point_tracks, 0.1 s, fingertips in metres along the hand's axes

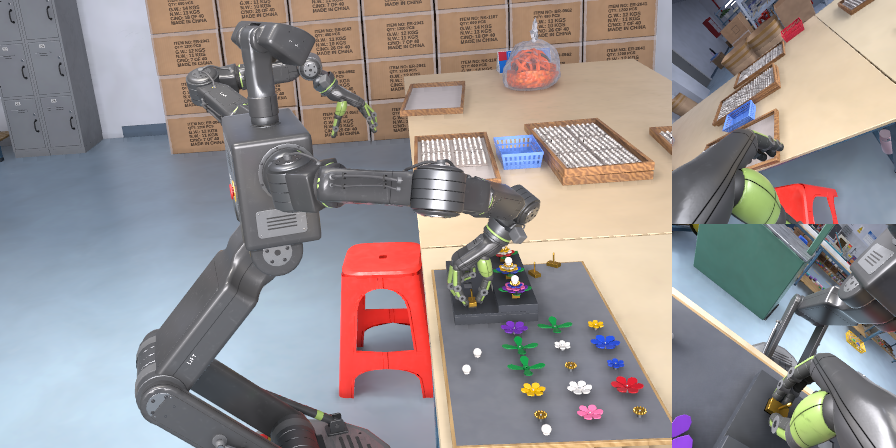R 286 155 1692, 9 93 35, -99 7 8, 13, tips 15 32 124, 23 60 125, 6 60 125, -10 41 58, -22 41 53. L 51 -264 2284, 9 93 35, -97 16 -17, 96, tips 15 12 123, 21 -106 124, 4 -106 125, -13 -107 122, -28 -104 102. Base. Camera 815, -9 -93 -35
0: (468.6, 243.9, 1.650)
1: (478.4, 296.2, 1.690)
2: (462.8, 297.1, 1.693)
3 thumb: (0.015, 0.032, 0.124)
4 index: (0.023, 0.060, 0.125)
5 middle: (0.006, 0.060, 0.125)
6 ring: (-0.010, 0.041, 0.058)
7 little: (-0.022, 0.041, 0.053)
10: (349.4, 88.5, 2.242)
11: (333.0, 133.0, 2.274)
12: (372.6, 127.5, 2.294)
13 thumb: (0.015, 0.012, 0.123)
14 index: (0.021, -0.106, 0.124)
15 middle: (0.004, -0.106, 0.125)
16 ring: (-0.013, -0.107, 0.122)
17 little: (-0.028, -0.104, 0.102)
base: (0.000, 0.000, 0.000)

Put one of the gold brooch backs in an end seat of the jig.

0: (468.6, 244.6, 1.651)
1: (475.4, 297.0, 1.692)
2: (465.8, 297.5, 1.694)
3 thumb: (0.016, 0.038, 0.122)
4 index: (0.023, 0.057, 0.124)
5 middle: (0.006, 0.057, 0.123)
6 ring: (-0.011, 0.041, 0.057)
7 little: (-0.021, 0.041, 0.053)
10: (349.4, 88.5, 2.242)
11: (333.1, 133.1, 2.275)
12: (372.6, 127.5, 2.294)
